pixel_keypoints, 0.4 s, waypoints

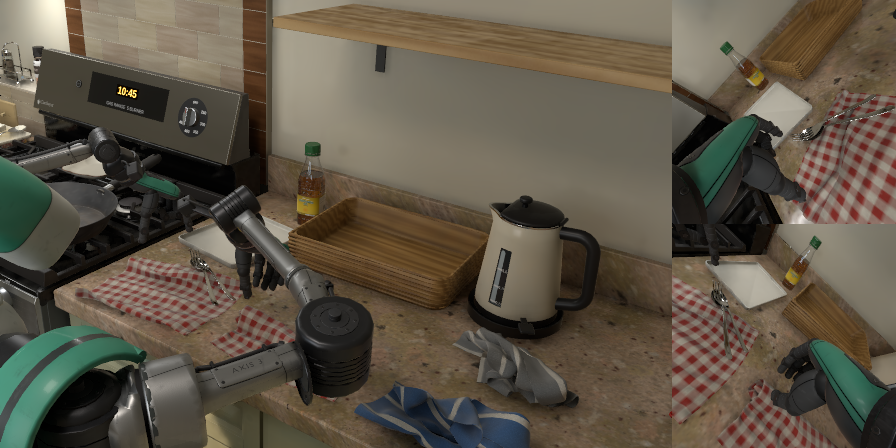R -148 112 1283, -10 90 43, 39 -36 85, 26, tips 15 26 125, 21 67 125, 4 67 125, -13 68 122, -28 70 109. L -349 15 1468, -3 92 38, -81 20 -55, 60, tips 15 4 125, 15 -98 126, 6 -44 74, -10 -40 66, -21 -39 59. Base. Camera 1638, 4 -91 -42

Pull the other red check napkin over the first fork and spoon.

R421502500412598502422584498t500501500i500500500m500500500r500501500l500500500 L341434491327522495360512491t500493498i500506500m500500501r500499500l500500500 B500500500
